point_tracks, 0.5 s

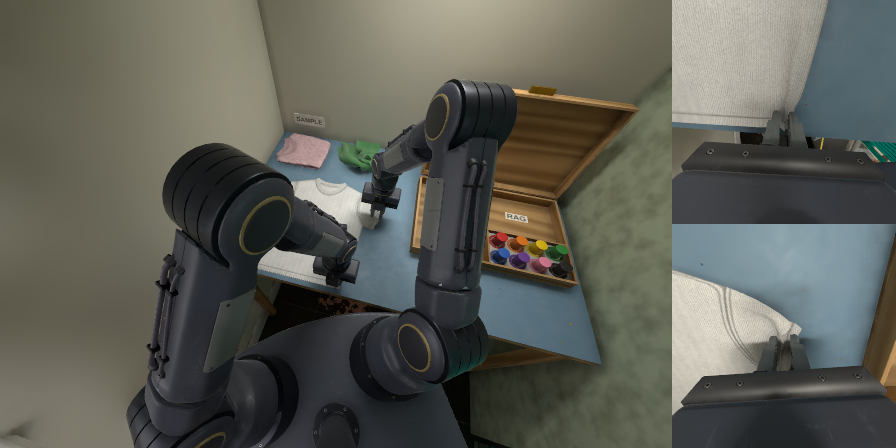R 138 -35 846, 1 54 84, 96 22 -15, 17. L 0 162 719, 0 54 84, 97 22 -14, 10. Base. Head -15 57. Camera 706, 0 -54 -84
0: (381.2, 189.4, 0.745)
1: (370.4, 211.5, 0.848)
2: (381.4, 213.9, 0.843)
10: (335.3, 262.3, 0.618)
11: (340.3, 280.9, 0.717)
12: (330.1, 278.2, 0.721)
base: (0.000, 0.000, 0.000)
head: (-0.261, 0.995)

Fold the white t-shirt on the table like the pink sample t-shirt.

0: (378.3, 189.2, 0.748)
1: (369.5, 211.7, 0.850)
2: (377.0, 213.3, 0.847)
10: (332.5, 262.1, 0.621)
11: (336.7, 280.3, 0.720)
12: (329.2, 278.3, 0.723)
head: (-0.259, 0.995)
